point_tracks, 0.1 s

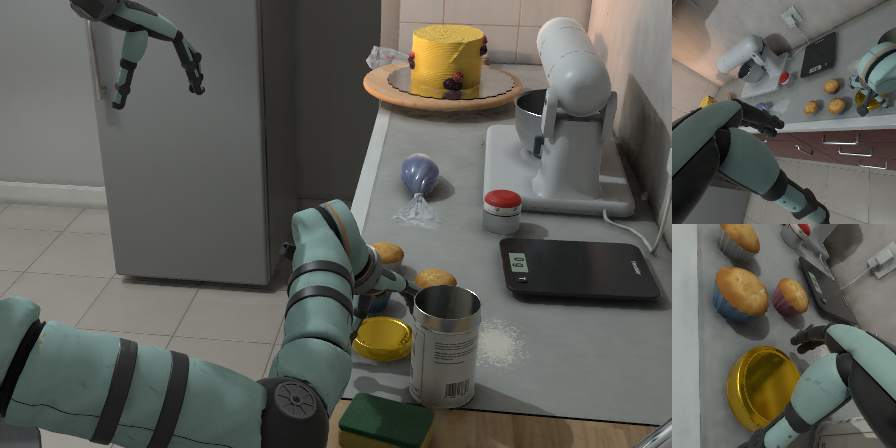R 62 141 1116, 2 89 45, 79 -29 54, 81, tips 13 -21 98, 18 100 98, 3 100 99. L -205 -152 979, -1 90 44, -79 26 -55, 81, tips 13 10 103, 18 -89 104, 3 -90 105. Camera 636, 0 -90 -44
0: (382.1, 249.5, 1.062)
1: (351.9, 343.3, 1.089)
2: (410.1, 316.3, 1.143)
3: (0.013, -0.021, 0.098)
4: (0.018, 0.100, 0.098)
5: (0.003, 0.100, 0.099)
10: (148.6, -13.7, 0.927)
11: (117.5, 100.0, 0.952)
12: (196.5, 84.6, 1.007)
13: (0.013, 0.010, 0.103)
14: (0.018, -0.089, 0.104)
15: (0.003, -0.090, 0.105)

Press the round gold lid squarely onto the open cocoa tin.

0: (382.3, 255.1, 1.066)
1: (352.3, 348.5, 1.092)
2: (410.3, 321.2, 1.146)
10: (148.5, -13.7, 0.927)
11: (117.5, 100.0, 0.952)
12: (196.5, 84.6, 1.007)
